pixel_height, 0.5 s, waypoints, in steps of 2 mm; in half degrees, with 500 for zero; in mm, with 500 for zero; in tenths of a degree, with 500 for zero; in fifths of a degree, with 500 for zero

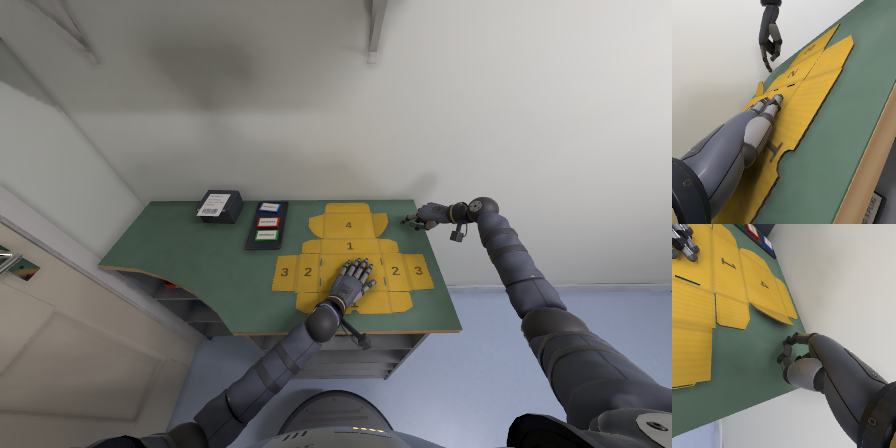R 298 594 529, -3 98 20, -79 -15 60, 0, tips 33 78 95, 29 110 121, 5 40 64, -10 38 59, -22 37 54. L 51 663 321, 8 93 36, -52 35 -78, 31, tips 55 -106 71, 26 -147 92, 3 -156 98, -18 -145 96, -40 -123 85. Base. Head -2 47. Camera 1463, 0 73 68, 100 0 0

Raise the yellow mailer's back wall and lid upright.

R419228434500500500500t500500500i500500500m500500500r500500500l500500500 L350295391497500504498t501503504i503505506m502505505r500501502l500500500 B500500500
